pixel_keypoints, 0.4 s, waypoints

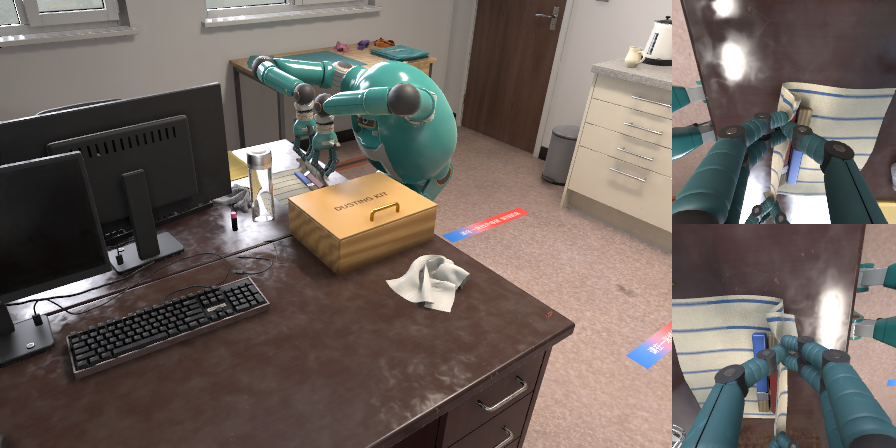R -112 -248 1884, -1 86 51, 85 -26 46, 0, tips 0 -5 145, 12 5 147, -12 4 146. L -39 -180 1756, -2 86 51, -85 25 -45, 0, tips 0 6 145, 12 -3 145, -12 -3 146. Base. Camera 810, 1 -86 -51

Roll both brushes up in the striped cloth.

R466353499465400499469399499t500528482i500478488m500479488 L486372498481423497489421499t500473483i500519489m500521488 B500500500
